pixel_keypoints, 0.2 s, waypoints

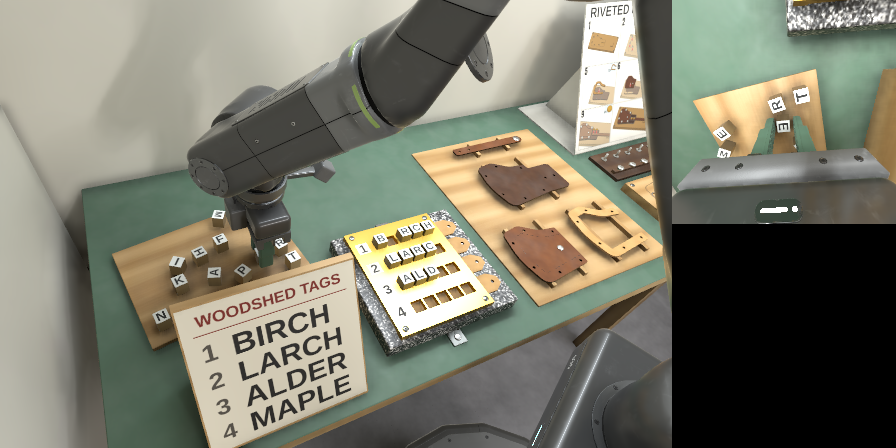R -112 40 657, -10 67 73, 43 70 -58, 26. Base. Camera 554, 10 -67 -74

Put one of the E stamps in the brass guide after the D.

R424453500424531489428545512
